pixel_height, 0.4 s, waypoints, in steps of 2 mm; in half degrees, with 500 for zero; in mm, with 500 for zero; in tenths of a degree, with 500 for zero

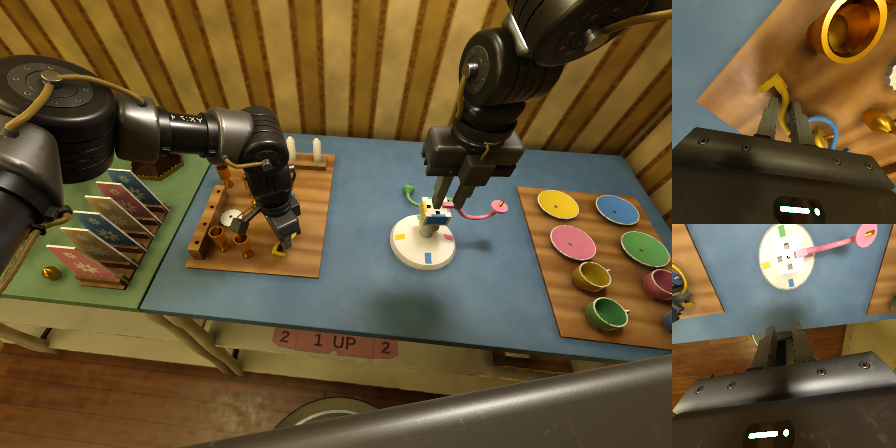R 175 368 319, 0 100 0, 100 0 -1, 22. L -119 596 398, 0 100 0, -53 0 85, 18. Base. Camera 1379, 0 80 60, 100 0 0

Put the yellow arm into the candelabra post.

R447199506500500500500 L283238391500500500482 B500500500
